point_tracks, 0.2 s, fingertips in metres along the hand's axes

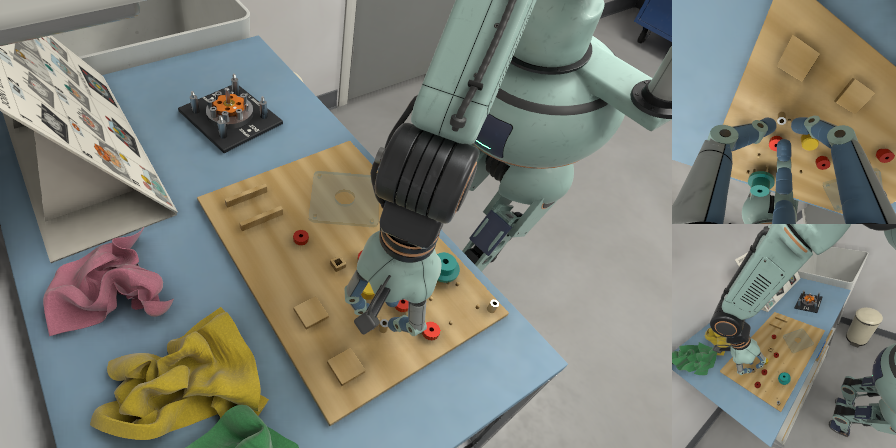R 66 112 631, -6 63 77, -53 -68 51, 22, tips 0 -19 146, 16 9 146, -17 10 147. Base. Camera 606, 6 -64 -77
0: (401.0, 256.0, 0.538)
1: (395.0, 321.8, 0.620)
2: (376.4, 297.1, 0.641)
3 thumb: (0.000, -0.019, 0.146)
4 index: (0.016, 0.009, 0.146)
5 middle: (-0.017, 0.010, 0.147)
base: (0.000, 0.000, 0.000)

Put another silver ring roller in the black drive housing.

0: (401.7, 261.0, 0.541)
1: (395.8, 326.3, 0.623)
2: (377.3, 301.6, 0.644)
